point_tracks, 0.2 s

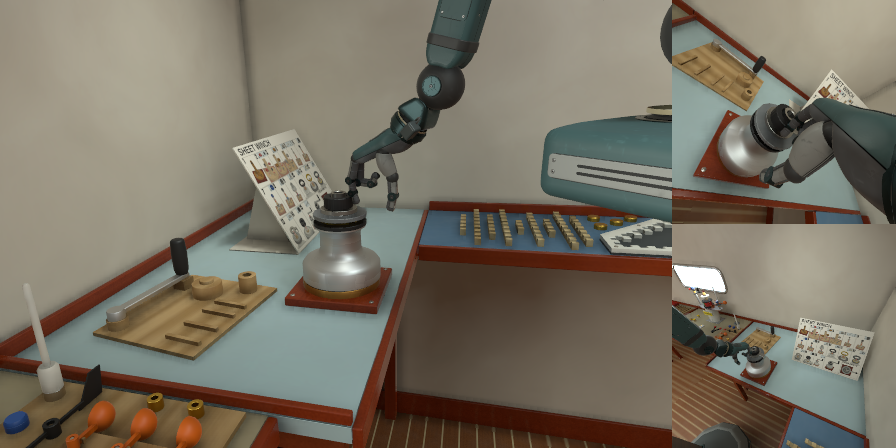R 64 -44 846, -1 94 33, -82 -19 53, 40, tips 15 5 124, 16 78 125, 6 44 74. Base. Camera 408, -4 -95 -30
0: (371.7, 133.9, 0.806)
1: (383.9, 201.8, 0.830)
2: (355.8, 196.4, 0.862)
3: (0.015, 0.005, 0.124)
4: (0.016, 0.078, 0.125)
5: (0.006, 0.044, 0.074)
base: (0.000, 0.000, 0.000)

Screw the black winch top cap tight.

0: (364.8, 135.5, 0.793)
1: (378.9, 204.5, 0.816)
2: (347.9, 198.9, 0.849)
4: (0.017, 0.087, 0.126)
